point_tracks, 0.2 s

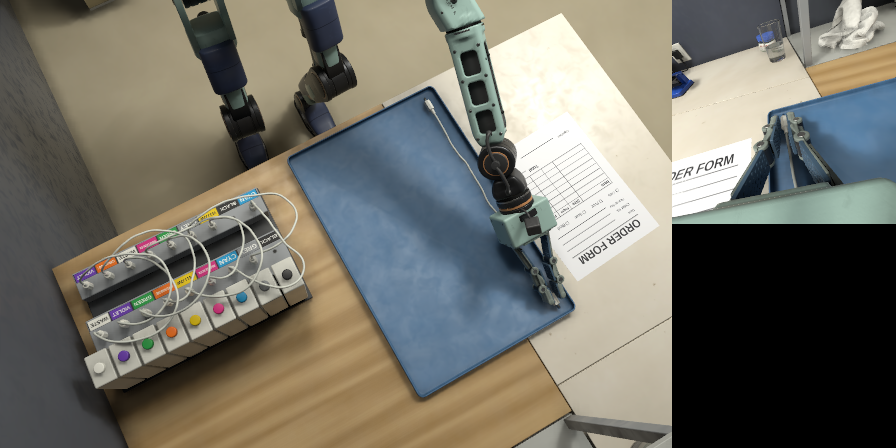R 410 127 1144, 43 87 23, -88 47 -12, 12. Base. Camera 1160, 0 -26 -96
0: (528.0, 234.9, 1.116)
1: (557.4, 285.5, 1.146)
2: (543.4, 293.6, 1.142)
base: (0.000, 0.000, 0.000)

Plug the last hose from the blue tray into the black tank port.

0: (528.9, 234.2, 1.111)
1: (555.7, 286.6, 1.140)
2: (546.9, 291.7, 1.138)
